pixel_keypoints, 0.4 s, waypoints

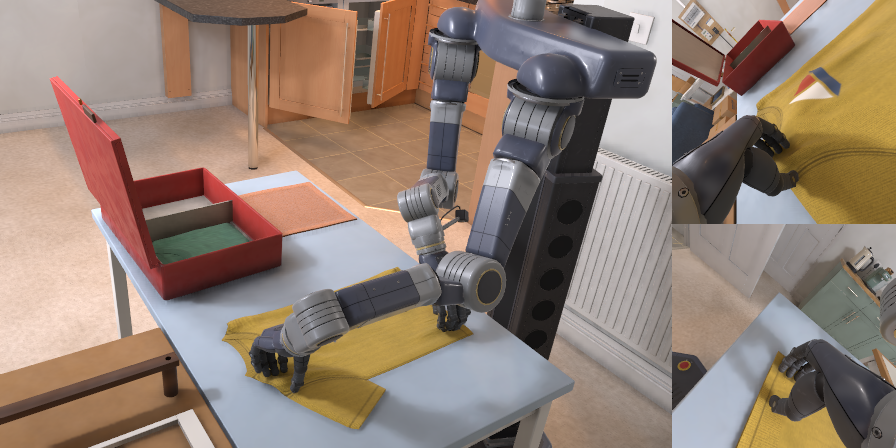R 223 186 1282, -6 88 48, 54 44 -72, 37, tips 15 20 125, 21 73 125, 4 72 125, -13 72 122, -28 74 109. L -84 263 1099, -7 88 48, 53 44 -73, 36, tips 15 -22 125, 21 -72 126, 4 -72 125, -12 -73 122, -28 -75 109. Base. Camera 776, 6 -88 -48

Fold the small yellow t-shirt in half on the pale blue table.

R614561505599626501613644509t500507500i500492500m500494500r500492500l500492500 L452642505456736510445714500t500493500i500511499m500508500r500508500l500508500 B500500500
